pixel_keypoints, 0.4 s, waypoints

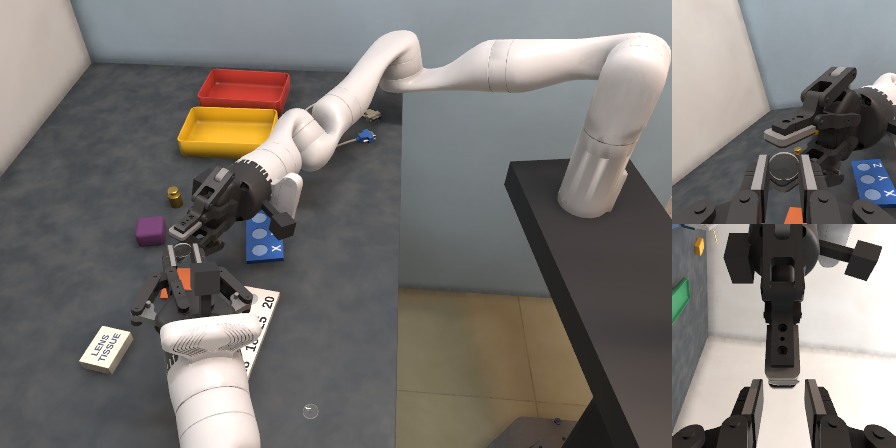R -183 16 693, -42 50 -76, 23 -74 -62, 30. L -177 47 660, -32 -67 67, 92 -5 40, 21. Camera 687, -1 -71 -71

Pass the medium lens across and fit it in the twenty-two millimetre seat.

R403438514352527517351480518 L367694481366575493335579497
